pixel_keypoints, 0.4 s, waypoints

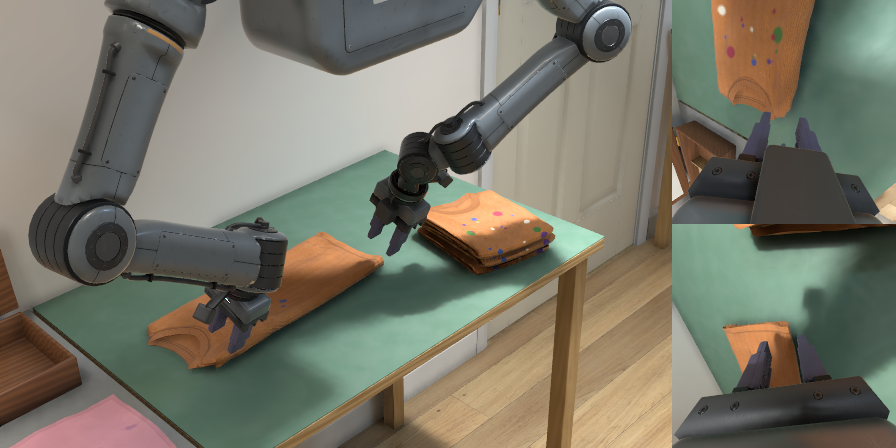R 89 28 1792, -25 67 70, 68 64 -37, 38. L -173 174 1556, -25 67 70, 67 64 -37, 38. Base. Camera 973, -5 -87 -49

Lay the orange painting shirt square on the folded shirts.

R567408483 L400541480
